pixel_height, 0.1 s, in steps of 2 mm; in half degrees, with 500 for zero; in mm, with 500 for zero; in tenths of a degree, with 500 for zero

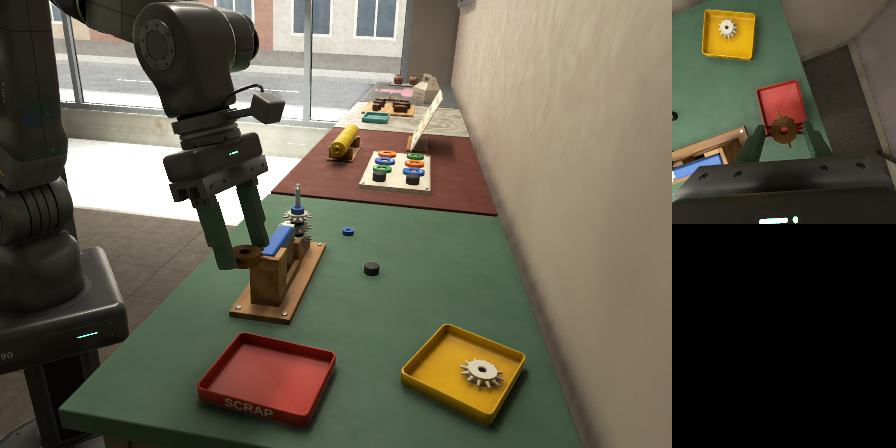R -96 239 494, 26 96 -12, -43 1 -90, 54. Base. Camera 1277, 2 38 92, 100 -4 0

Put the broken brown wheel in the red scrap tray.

R244254514500500500495 B500500500
